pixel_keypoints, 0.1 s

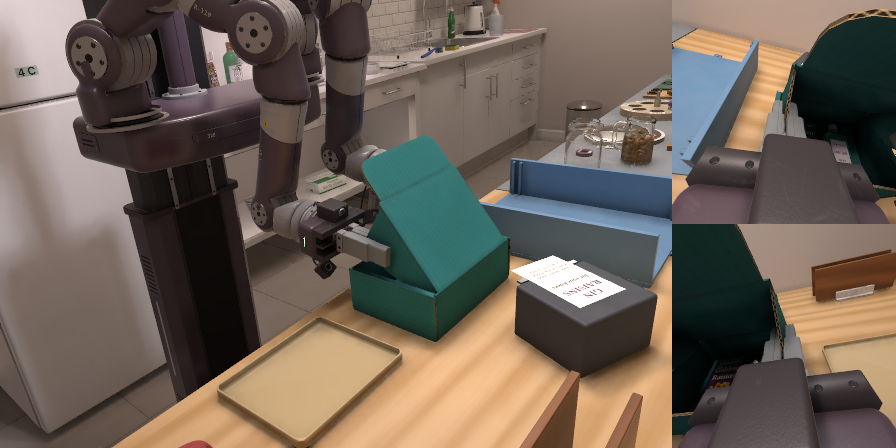R 67 39 732, 74 28 -61, -67 35 -65, 6. L 182 -33 854, 76 43 -49, -64 34 -69, 6. Base. Camera 1283, -9 -92 -39

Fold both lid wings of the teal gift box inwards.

R484519513551544506541554511 L549439512606476509613471505 B500500500
